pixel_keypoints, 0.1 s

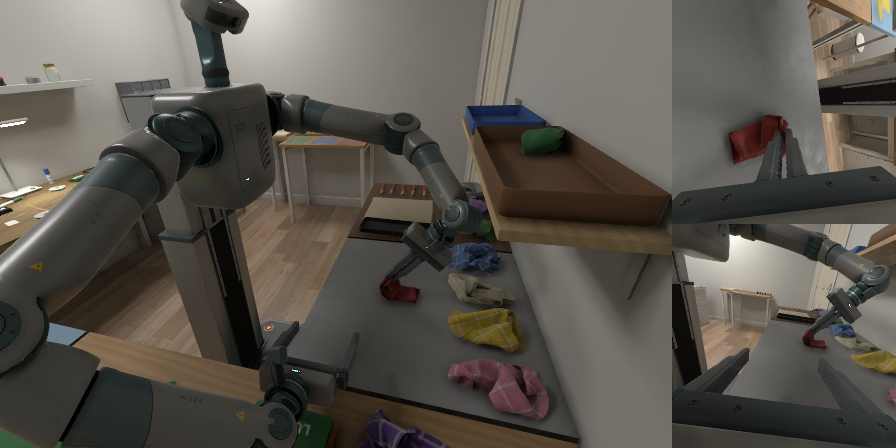R -25 236 685, 28 -23 93, 96 9 -27, 125. L 157 146 896, -53 63 57, -77 -64 -2, 7. Camera 1377, -5 -89 -46

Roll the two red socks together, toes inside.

R467717500 L585544504552575504557583504
